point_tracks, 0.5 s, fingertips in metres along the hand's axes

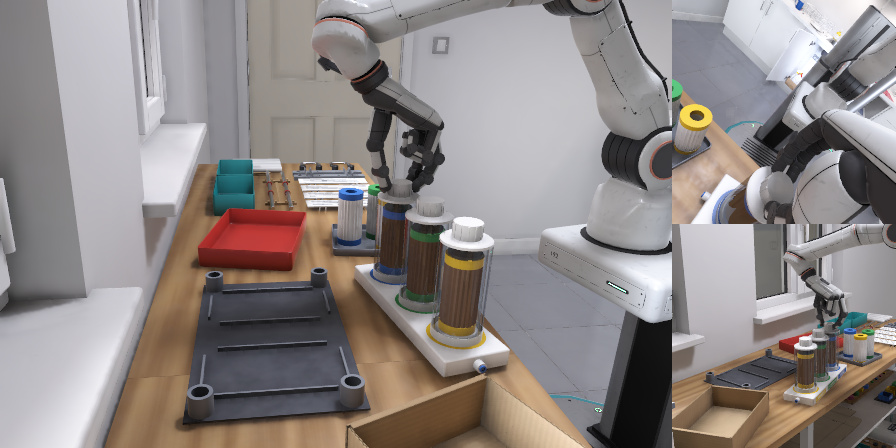R 118 -80 1019, -3 94 33, 93 -9 35, 34, tips 21 38 176, 34 93 178, 9 93 178, -14 58 81, -31 59 74. Base. Camera 484, 3 -94 -33
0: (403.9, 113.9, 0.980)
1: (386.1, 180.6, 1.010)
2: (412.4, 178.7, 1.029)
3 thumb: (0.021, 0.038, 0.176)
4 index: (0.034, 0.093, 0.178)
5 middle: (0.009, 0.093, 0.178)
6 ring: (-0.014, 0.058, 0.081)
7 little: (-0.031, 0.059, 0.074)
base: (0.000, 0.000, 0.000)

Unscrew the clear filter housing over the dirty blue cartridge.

0: (403.7, 116.5, 0.981)
1: (389.9, 182.9, 1.014)
2: (408.7, 181.3, 1.028)
3 thumb: (0.027, 0.085, 0.157)
4 index: (0.030, 0.067, 0.169)
5 middle: (0.008, 0.069, 0.168)
6 ring: (-0.015, 0.061, 0.079)
7 little: (-0.030, 0.059, 0.072)
